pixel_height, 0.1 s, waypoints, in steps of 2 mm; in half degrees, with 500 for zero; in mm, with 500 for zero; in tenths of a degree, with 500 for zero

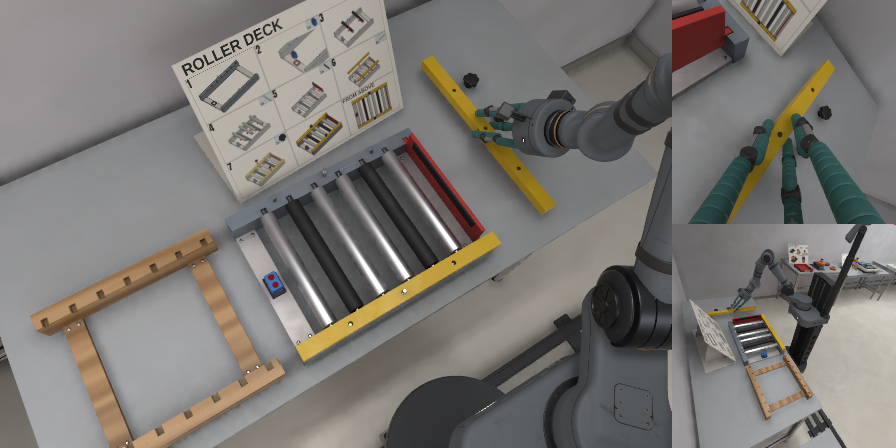R 349 869 600, -34 76 55, -39 -64 65, 34. Base. Camera 1783, 4 92 39, 100 -5 0

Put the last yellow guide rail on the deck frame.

R492117486501486500466 B500500500
